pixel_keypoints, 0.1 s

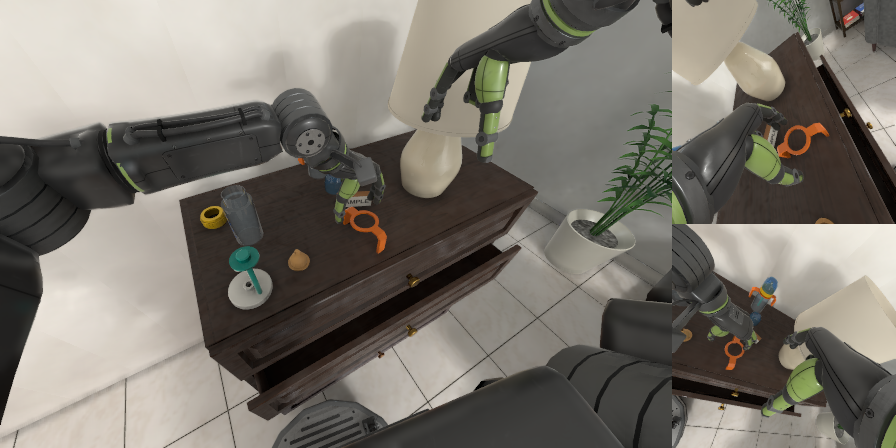R 164 -128 343, 0 69 73, -30 -69 65, 96, tips 15 -12 123, 23 106 124, 6 106 125, -10 40 66, -21 39 60. L 43 -35 500, -1 68 73, -76 47 -44, 78, tips 15 0 124, 24 -93 126, 6 -93 126, -10 -40 65, -21 -39 59. Base. Camera 456, 0 -68 -73

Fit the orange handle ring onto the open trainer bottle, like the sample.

R658192500t500500500i499500500m499500500r500500500l501499500 L534396552511486549542457539t500500500i500500500m500500500r500500499l501500500 B500500500
